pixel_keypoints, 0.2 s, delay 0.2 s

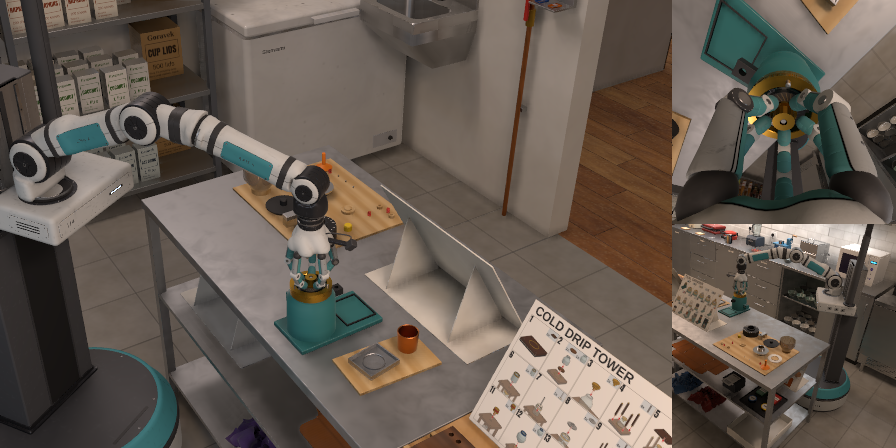R -59 126 2027, -1 84 54, -96 14 -23, 33, tips 0 -25 147, 23 -8 146, 14 20 147, -14 20 146, -24 -8 147. Base. Camera 2146, 1 -84 -54

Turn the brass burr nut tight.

R474515500480569508468589492i500500500m500500499r500500500l500500500 B500500500
